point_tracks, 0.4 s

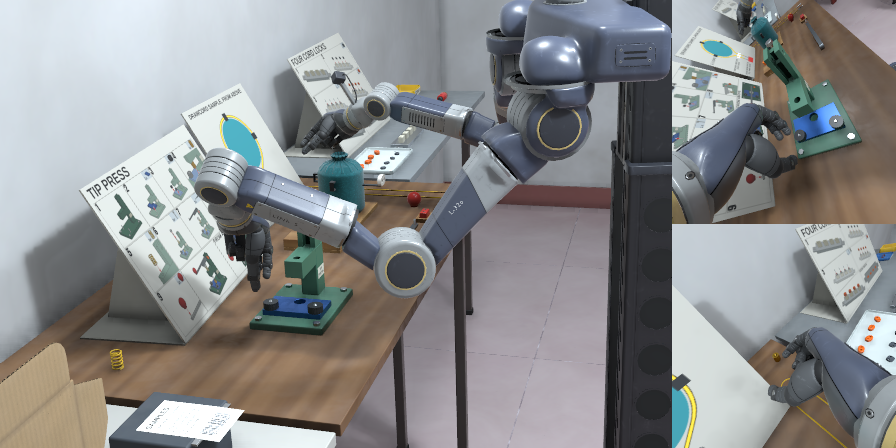R -71 -185 2349, -74 65 15, -9 -32 94, 33, tips 15 13 125, 15 80 125, 6 44 75, -10 40 66, -22 39 60. L -128 87 1639, 6 94 33, -12 34 -93, 33, tips 15 -23 125, 24 -71 126, 6 -71 125, -10 -40 66, -21 -39 59. Base. Camera 714, -6 -94 -33
0: (342.8, 110.5, 2.330)
1: (305.7, 147.4, 2.324)
2: (304.3, 141.7, 2.374)
3: (0.015, 0.013, 0.125)
4: (0.015, 0.080, 0.125)
5: (0.006, 0.044, 0.075)
6: (-0.010, 0.040, 0.066)
7: (-0.022, 0.039, 0.060)
10: (250.8, 206.9, 1.599)
11: (254.3, 282.2, 1.614)
12: (260.4, 269.7, 1.663)
13: (0.015, -0.023, 0.125)
14: (0.024, -0.071, 0.126)
15: (0.006, -0.071, 0.125)
16: (-0.010, -0.040, 0.066)
17: (-0.021, -0.039, 0.059)
base: (0.000, 0.000, 0.000)

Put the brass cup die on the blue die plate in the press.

0: (334.1, 121.9, 2.402)
1: (297.2, 157.0, 2.404)
2: (298.1, 151.1, 2.454)
5: (0.006, 0.044, 0.074)
6: (-0.011, 0.040, 0.066)
7: (-0.021, 0.039, 0.060)
10: (250.9, 207.2, 1.599)
11: (254.4, 282.5, 1.614)
12: (260.5, 270.0, 1.664)
